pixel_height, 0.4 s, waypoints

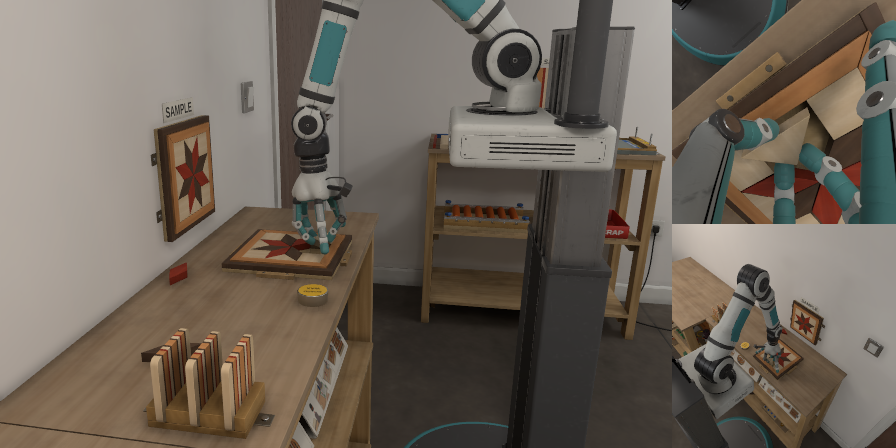R -36 413 1228, 8 100 -2, -98 8 19, 25, tips 0 -21 146, 98 -32 141, 12 17 147, -12 17 146, -96 -31 142. Base. Camera 465, 0 30 95, 100 0 0

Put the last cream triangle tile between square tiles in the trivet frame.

R317242036495499480485t500506497i504499497m496495497r504497498l500500500 B500500500
